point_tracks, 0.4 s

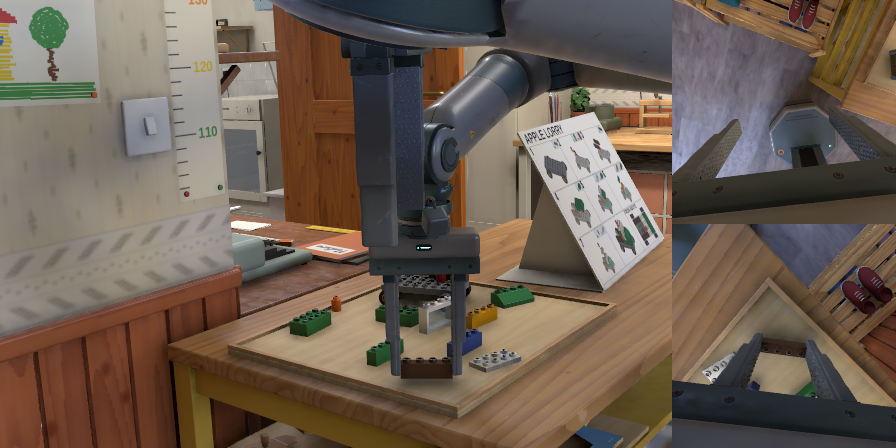R 111 171 1025, 4 98 20, -100 2 9, 63. L 47 -10 649, 5 98 20, 24 -20 95, 128. Base. Camera 1212, -5 -98 -20
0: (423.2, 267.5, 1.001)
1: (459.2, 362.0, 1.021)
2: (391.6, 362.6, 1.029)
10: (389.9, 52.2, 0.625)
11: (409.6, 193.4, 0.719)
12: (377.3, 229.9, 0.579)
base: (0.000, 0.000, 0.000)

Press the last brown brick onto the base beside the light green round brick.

0: (424.1, 212.2, 1.037)
1: (453.8, 305.4, 1.054)
2: (398.9, 304.8, 1.067)
10: (390.6, 51.8, 0.625)
11: (410.1, 193.1, 0.719)
12: (377.8, 229.7, 0.578)
